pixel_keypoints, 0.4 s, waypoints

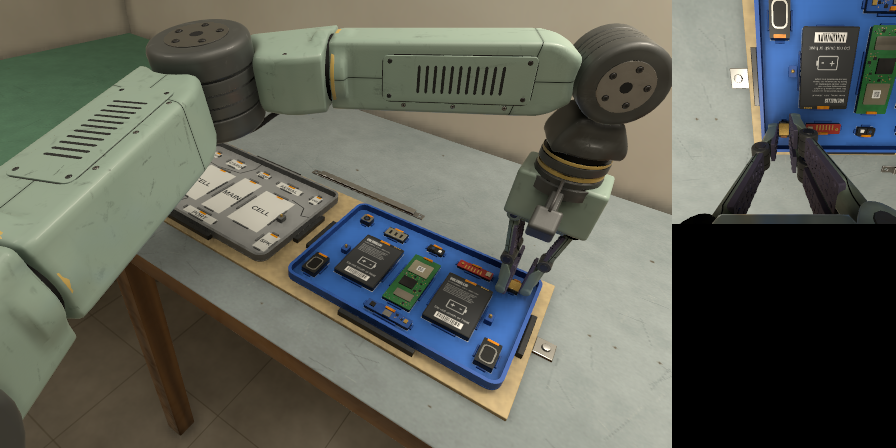R 221 64 517, -6 78 62, -83 -39 41, 12. Camera 381, 7 -78 -62

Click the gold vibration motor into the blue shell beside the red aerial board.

R718458504688585508672573498
